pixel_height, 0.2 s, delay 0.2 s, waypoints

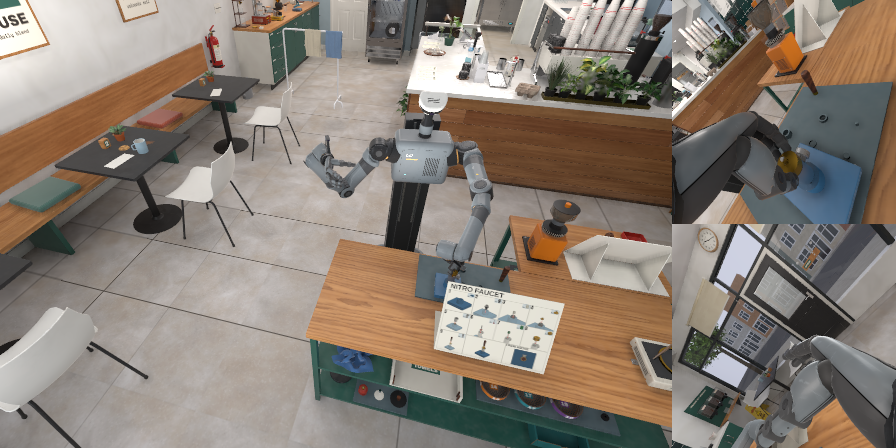R 48 800 1233, 86 -1 -51, -51 10 -86, 96, tips 17 -13 122, 29 106 123, 6 107 125, -18 107 121. L 541 1174 1000, 0 100 -1, -75 -1 -67, 28, tips 17 -24 124, 26 -70 125, 6 -67 125, -13 -40 62. Base. Camera 1315, 0 67 75, 100 0 0

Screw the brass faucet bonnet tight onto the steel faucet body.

R345171515 L453270141501599499485t501493499i500504499m500503499r500499495 B500500500
